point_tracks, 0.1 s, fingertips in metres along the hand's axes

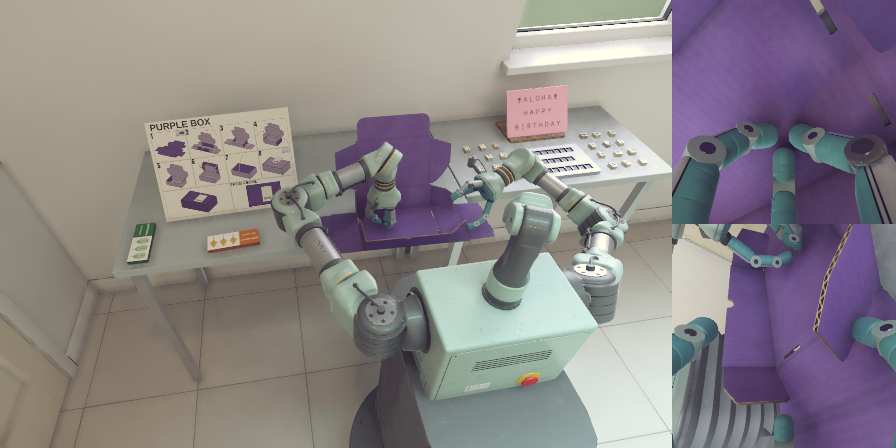R 364 -48 1247, -83 57 0, 35 52 78, 110, tips 0 -63 147, 55 32 146, -54 31 147. L 144 -10 1270, 7 66 74, -100 3 7, 11, tips 0 13 146, 12 -7 147, -12 -7 147. Base. Camera 1724, -2 -70 -72
0: (489.9, 184.1, 1.247)
1: (453.9, 194.3, 1.196)
2: (459.4, 218.4, 1.297)
3 thumb: (0.000, -0.063, 0.147)
4 index: (0.055, 0.032, 0.146)
5 middle: (-0.054, 0.031, 0.147)
10: (383.2, 191.4, 1.180)
11: (377.3, 219.9, 1.271)
12: (387.6, 219.7, 1.268)
13 thumb: (0.000, 0.013, 0.146)
14 index: (0.012, -0.007, 0.147)
15 middle: (-0.012, -0.007, 0.147)
base: (0.000, 0.000, 0.000)

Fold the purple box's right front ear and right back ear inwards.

0: (486.9, 189.8, 1.229)
1: (445.4, 195.3, 1.197)
2: (453.5, 220.7, 1.289)
4 index: (0.052, 0.030, 0.147)
5 middle: (-0.055, 0.031, 0.147)
10: (382.7, 194.0, 1.187)
11: (375.7, 222.4, 1.278)
12: (388.9, 222.0, 1.275)
13 thumb: (0.000, 0.023, 0.151)
14 index: (0.015, -0.009, 0.148)
15 middle: (-0.013, -0.007, 0.147)
